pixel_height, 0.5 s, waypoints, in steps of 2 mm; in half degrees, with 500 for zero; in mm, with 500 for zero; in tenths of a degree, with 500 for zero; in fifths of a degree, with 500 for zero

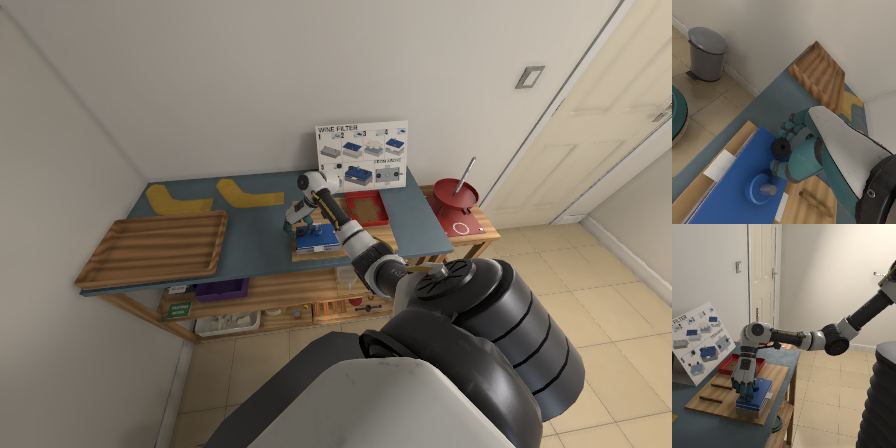R -130 648 506, 1 100 1, -97 1 -25, 37, tips 14 21 124, 24 73 126, 7 73 125, -10 41 65, -21 39 60. Base. Head -41 50. Camera 1539, 0 77 64, 100 0 0

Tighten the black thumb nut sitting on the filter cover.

R299231446498426501501t500500500i500500500m500500500r500500500l500500500 B500500500
